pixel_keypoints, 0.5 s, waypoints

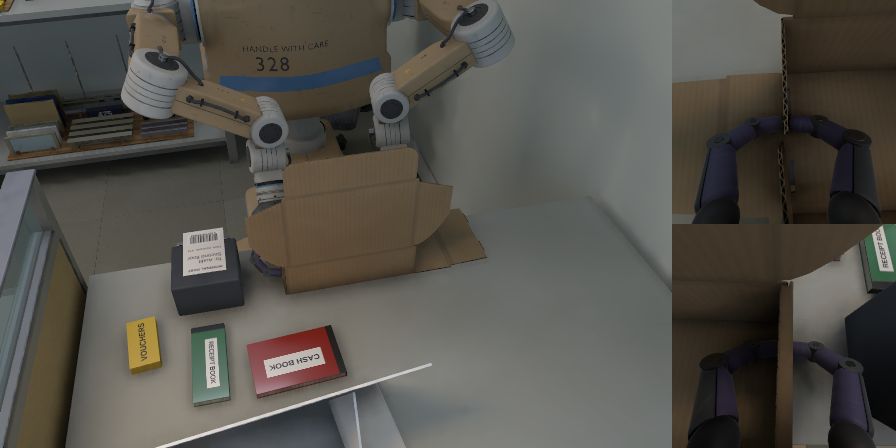R -97 101 1104, 15 99 3, -98 15 -14, 5, tips 0 -11 128, 0 10 129. L 140 46 1163, 13 99 10, -98 15 -13, 7, tips 0 14 130, 0 -9 131. Base. Camera 832, -2 -74 -67

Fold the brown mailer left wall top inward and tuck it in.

R439489507454580506444583507t500516489i500473481 L570376489563468487585464501t500509500i500486500
